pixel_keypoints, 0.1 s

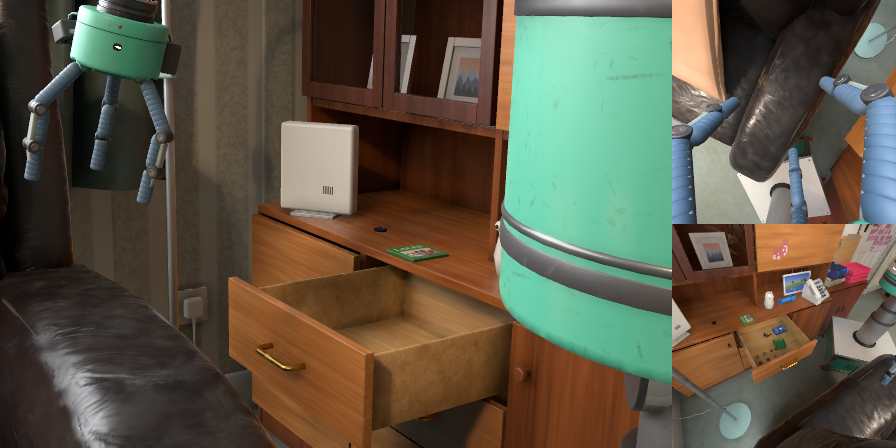R -287 -47 1028, -26 94 24, -17 -29 94, 128. Camera 574, 2 -97 -23

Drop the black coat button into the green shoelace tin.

R276291500252456520260423483
